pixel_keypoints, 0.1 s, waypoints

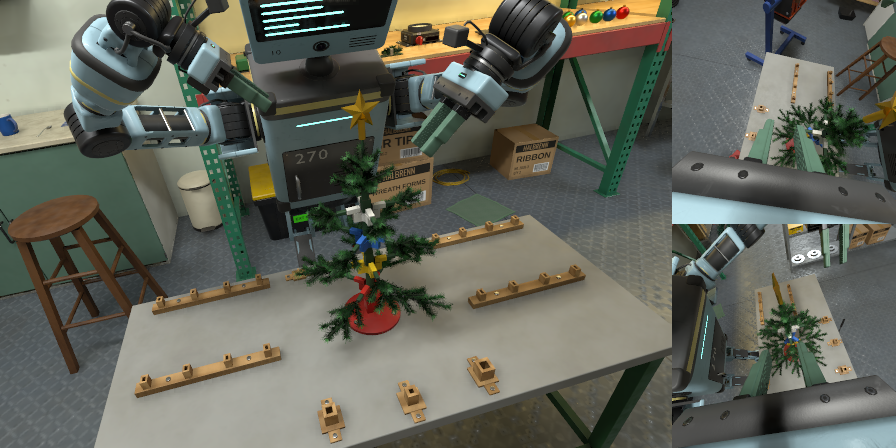R -128 -214 663, 74 43 51, 24 53 -81, 36. L 140 -127 606, -59 74 33, -20 -53 82, 29. Base. Camera 769, -9 -82 -56

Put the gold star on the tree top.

done
